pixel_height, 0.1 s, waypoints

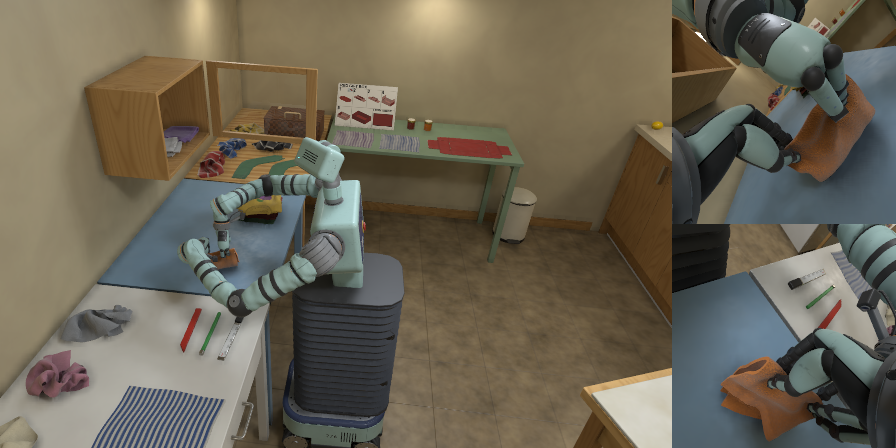R -376 1126 1522, -1 94 34, 3 34 -94, 3, tips 12 24 105, 18 39 105, 3 41 105. L -456 1126 1522, -1 92 39, 3 39 -92, 2, tips 13 -26 105, 18 -40 105, 3 -40 107. Base. Camera 1227, 3 54 84, 100 -5 0

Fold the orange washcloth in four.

R226256094496500500497t507541478i496475484m501487492 L205256093497500501498t505460478i495525484m502515491 B500500500
